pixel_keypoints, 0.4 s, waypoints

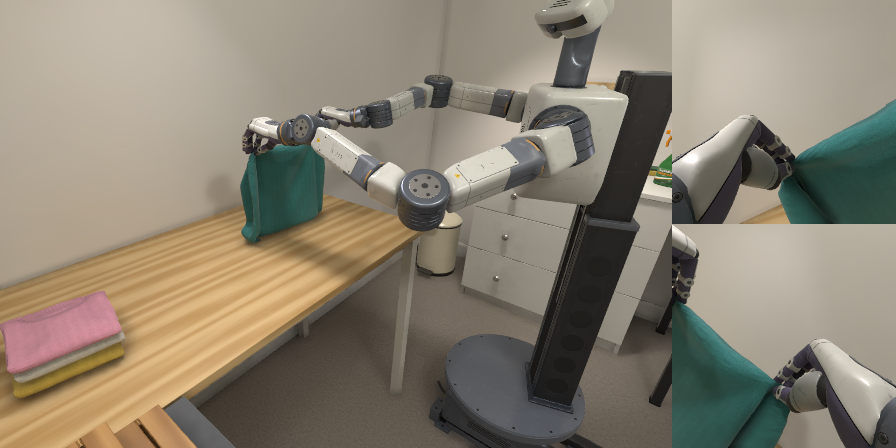R -69 -283 1201, -63 58 52, -70 -72 -5, 0, tips 15 39 124, 21 53 126, 4 52 126, -13 47 122, -28 49 110. L -221 -207 1036, -55 51 66, 61 79 -10, 0, tips 14 -39 124, 22 -50 126, 4 -50 125, -13 -47 122, -28 -49 110. Base. Camera 1315, 1 -91 -42

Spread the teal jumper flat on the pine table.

R508344495488389495484382495t505535482i498479490m501489494r500500500l500501500 L447363493432414493425403495t505466482i497521490m501507496r500500500l500500500 B500500500
